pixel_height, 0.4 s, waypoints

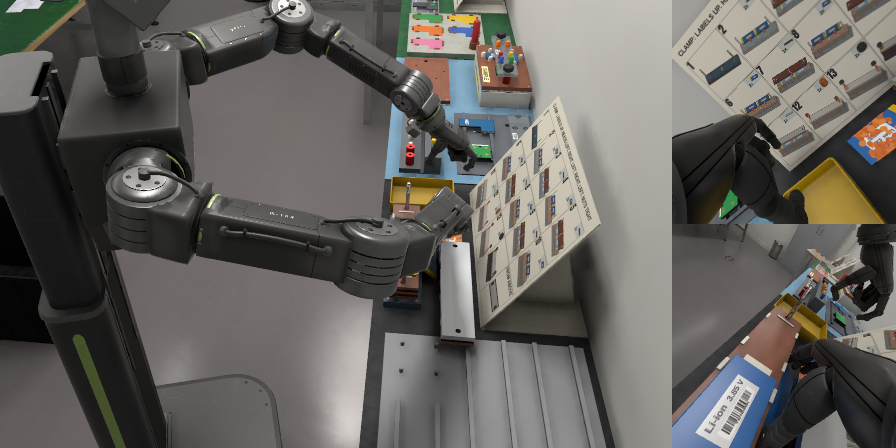R 167 864 978, -12 99 1, 16 1 99, 81, tips 12 -13 102, 18 91 103, 3 91 105, -11 93 101, -24 87 86. L 242 801 1172, 0 100 0, -99 0 11, 35, tips 13 -7 94, 13 -72 95, 5 -36 62, -8 -33 55, -18 -33 50. Base. Camera 899, -1 63 78, 100 1 0

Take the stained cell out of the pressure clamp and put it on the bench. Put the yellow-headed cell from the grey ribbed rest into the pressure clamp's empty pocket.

R422249035500499500492t500511503i500495502m500497501r500492500l500498501 L450168098500500500501t500500501m500500500r500500500l500500500 B500500500
